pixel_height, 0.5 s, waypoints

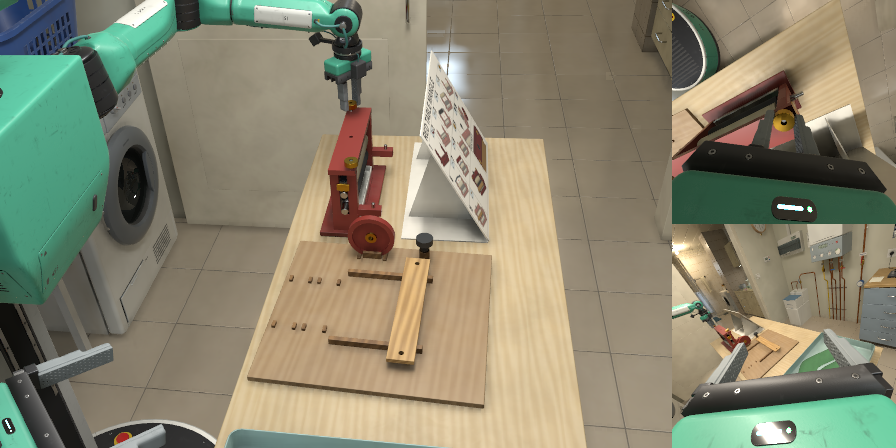R -244 538 460, 78 16 60, 59 11 -80, 110. L -18 785 1538, 0 100 0, 73 0 68, 29. Base. Camera 984, -4 60 80, 100 7 0

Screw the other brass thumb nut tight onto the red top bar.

R124395446 L349102198500549500489 B500500500
